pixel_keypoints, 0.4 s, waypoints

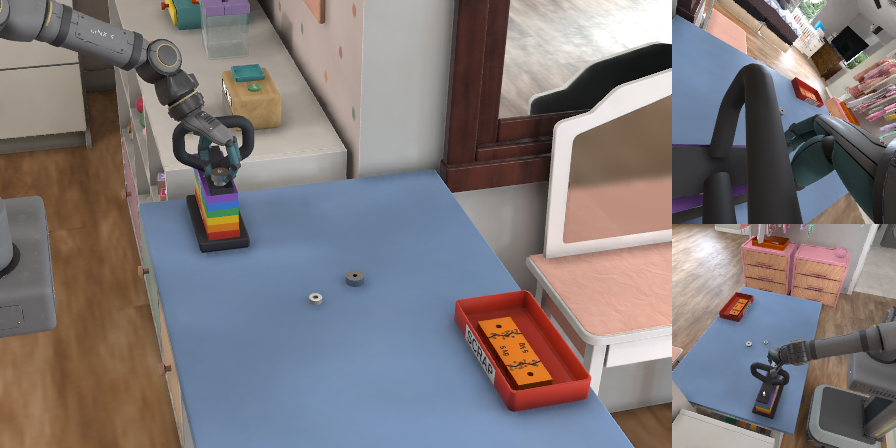R -202 -91 1942, -1 85 52, 88 26 -40, 23, tips 8 21 104, 21 56 105, 5 57 106. Base. Camera 1081, 2 -85 -52

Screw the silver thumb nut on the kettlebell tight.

R381327500376417498390423501t510518495i498492497m500490496 B500500500
